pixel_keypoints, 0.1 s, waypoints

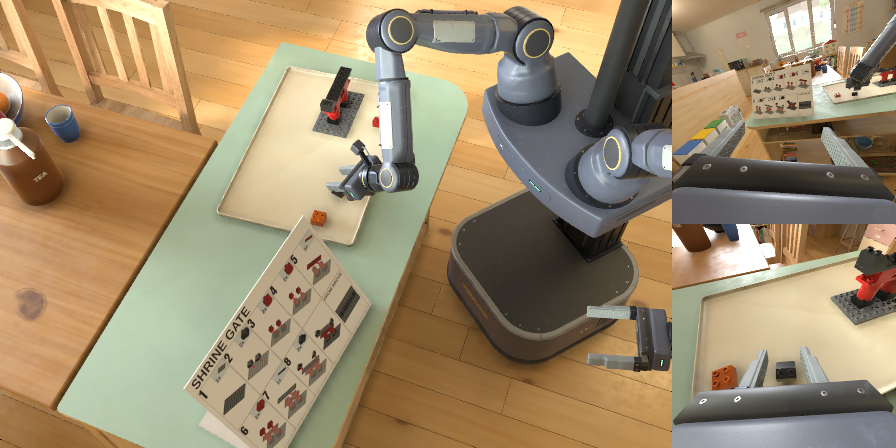R 4 -112 1809, -61 -3 79, 57 -71 42, 46. L 464 199 1314, -96 -3 29, 25 -59 77, 110. Base. Camera 2220, -7 -55 -83

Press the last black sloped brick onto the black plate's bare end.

R532430501493446501508419501 L828671500755627500756703500 B500500500
